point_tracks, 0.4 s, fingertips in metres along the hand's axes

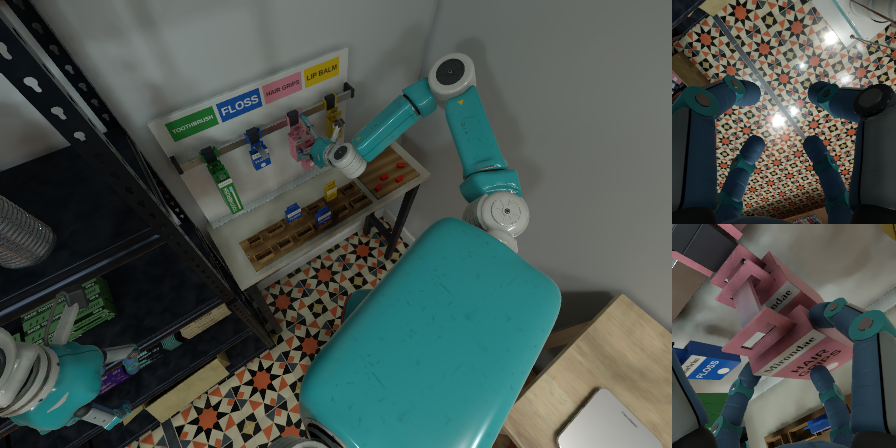R -78 -235 951, -52 -36 77, 27 79 55, 124, tips 0 -98 105, 32 0 124, 0 39 123, -32 0 124. L -295 213 403, -2 51 86, 66 -63 40, 48, tips 0 31 123, 30 0 124, 0 -30 124, -30 0 124. Base. Camera 976, 1 -52 -86
0: (329.3, 153.3, 0.858)
1: (301.5, 123.4, 0.911)
2: (316.5, 167.0, 0.990)
3 thumb: (0.000, -0.098, 0.105)
4 index: (0.032, 0.000, 0.124)
5 middle: (0.000, 0.039, 0.123)
6 ring: (-0.032, 0.000, 0.124)
10: (31.9, 379.4, 0.300)
11: (131.4, 365.5, 0.417)
12: (81.6, 409.6, 0.390)
13 thumb: (0.000, 0.031, 0.123)
14 index: (0.030, 0.000, 0.124)
15 middle: (0.000, -0.030, 0.124)
16 ring: (-0.030, 0.000, 0.124)
base: (0.000, 0.000, 0.000)

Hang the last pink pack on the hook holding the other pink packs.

0: (324.6, 148.9, 0.868)
1: (297.3, 119.5, 0.921)
2: (312.4, 162.8, 1.000)
3 thumb: (0.000, -0.099, 0.105)
4 index: (0.017, 0.000, 0.120)
6 ring: (-0.018, 0.000, 0.120)
10: (31.7, 379.2, 0.300)
11: (131.4, 365.4, 0.417)
12: (81.4, 409.6, 0.390)
14 index: (0.031, 0.000, 0.124)
15 middle: (0.000, -0.031, 0.124)
16 ring: (-0.031, 0.000, 0.124)
